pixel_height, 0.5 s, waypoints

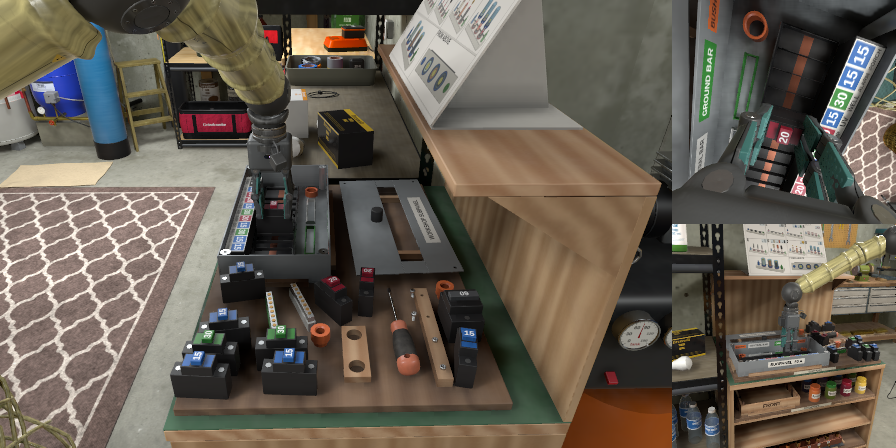R -122 467 874, 0 100 0, -100 0 -3, 41. Camera 558, 0 50 86, 100 -1 0

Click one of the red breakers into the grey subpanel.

R273212075500500500489
